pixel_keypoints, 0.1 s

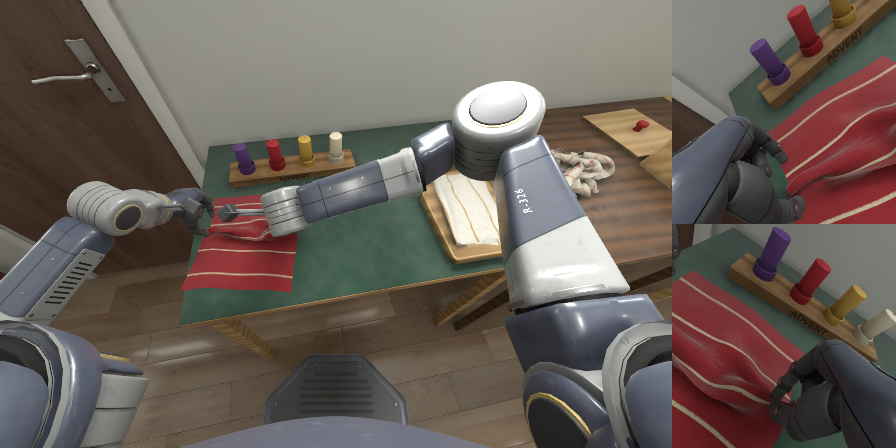R -123 4 625, -9 56 82, -10 -82 56, 0, tips 17 39 123, 20 53 124, 7 45 63, -10 43 56, -22 42 51. L -313 -3 614, 8 55 83, 0 83 -56, 25, tips 15 -19 124, 15 -75 126, 7 -44 74, -10 -40 66, -21 -39 59. Base. Head 0 55. Camera 556, 0 -57 -82

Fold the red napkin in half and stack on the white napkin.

R446453500t500515494i499486494m500500501r500500500l501499501 L343448503369507504374487498t500500500i500501500m500500500r500500499l501500500 B500500500
